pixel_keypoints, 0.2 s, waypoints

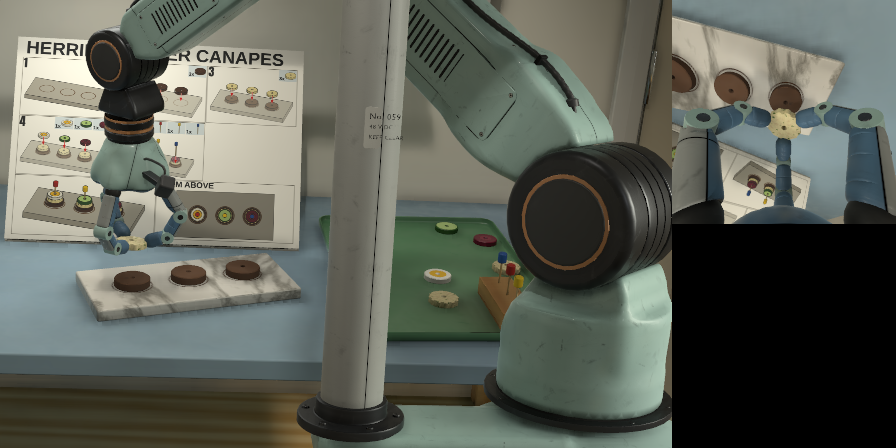R -260 29 1428, -6 91 41, -99 0 -13, 30, tips 0 -24 131, 20 11 131, -20 11 131. Base. Camera 604, 7 -94 -34

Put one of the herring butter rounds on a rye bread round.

R296414502311544502283544503t500504498i497498498m504496497
